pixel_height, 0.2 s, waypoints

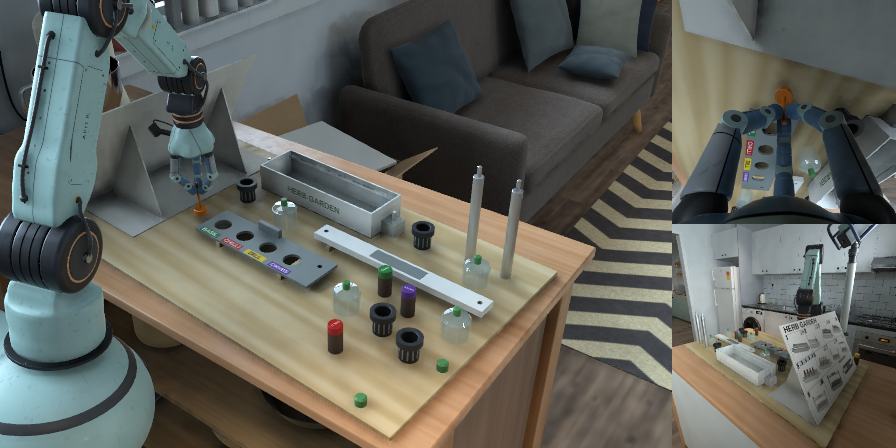R -293 803 1385, 1 100 2, 83 -2 56, 4, tips 0 -10 146, 9 5 146, -8 5 145. Base. Camera 889, 0 54 84, 100 0 0

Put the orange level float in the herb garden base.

R200174117500500500497t500501499i499499499m501499500
